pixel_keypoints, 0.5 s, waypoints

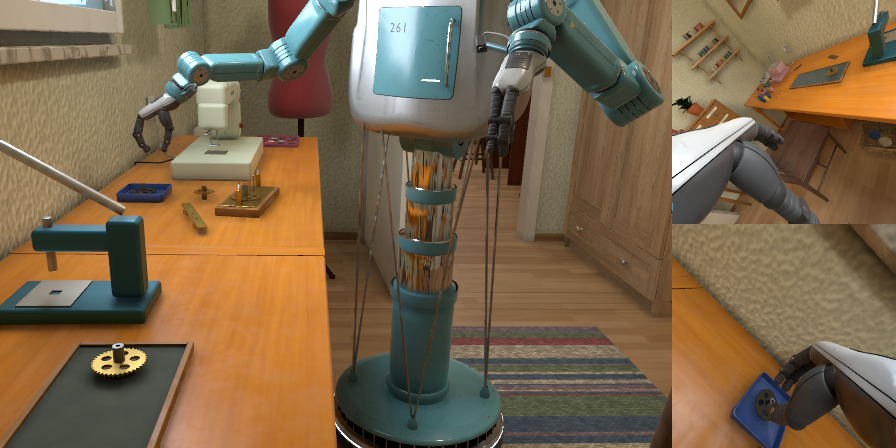R -462 -197 1542, -3 96 29, -100 0 -10, 27, tips 15 26 124, 24 67 125, 7 68 125. L 260 -129 939, -2 96 29, 41 -25 87, 96, tips 15 12 123, 21 -106 124, 4 -106 125. Base. Camera 413, 2 -96 -29

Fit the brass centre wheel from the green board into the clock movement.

R371324427381400431364400427t500500500 L673256500 B500500500
